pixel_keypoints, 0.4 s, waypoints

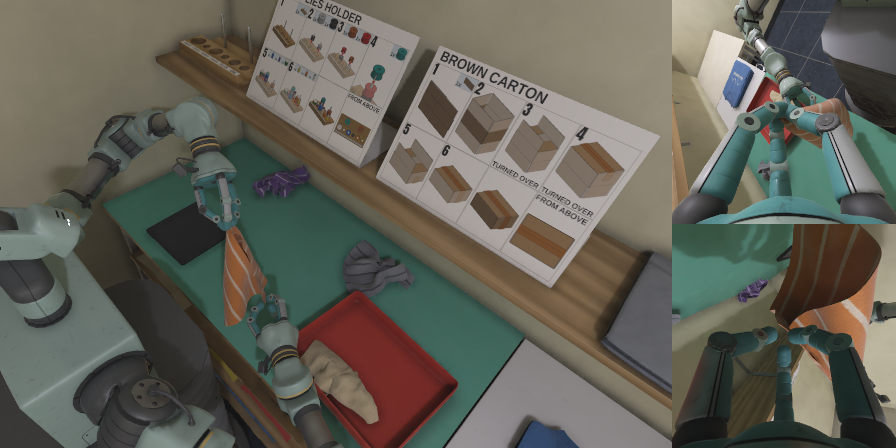R -167 195 1047, -35 -57 74, -46 -58 -67, 15, tips 0 -17 144, 12 7 143, -13 7 143. L -226 -3 906, 31 95 -8, -95 31 -5, 1, tips 0 8 147, 7 3 148, 5 -8 144. Base. Camera 1043, 6 -70 -71

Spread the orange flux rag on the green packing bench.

R442675501436624505425610497t500495503i507504503m494503503 L376416500378503498405490501t500472481i463515468m521523475 B500500500
